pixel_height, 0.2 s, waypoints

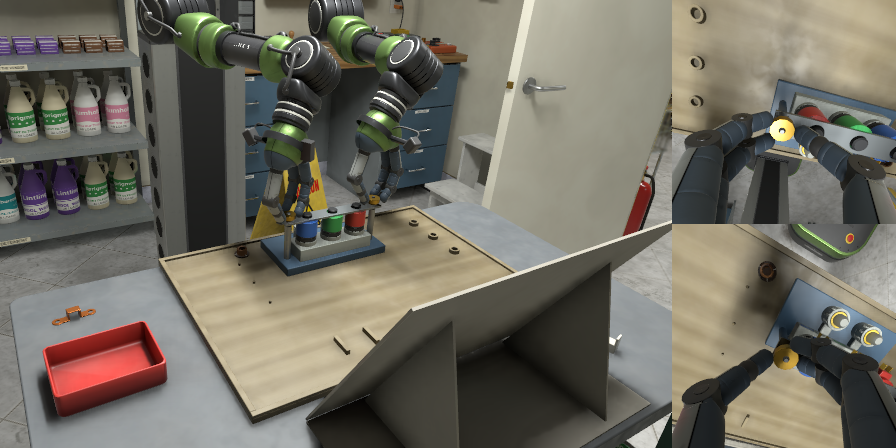R -53 407 836, 2 100 5, 45 -5 89, 18, tips 0 -19 145, 12 14 146, -12 19 147. L 95 406 926, 0 100 -1, -76 0 -65, 19, tips 0 19 145, 12 -19 147, -12 -16 146. Base. Camera 523, 3 45 89, 100 -7 0

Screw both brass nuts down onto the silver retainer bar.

R287210116500500500507t500497500i500503500m500503500 L372193117500499500511t500505500i500497500m500492500 B500500500
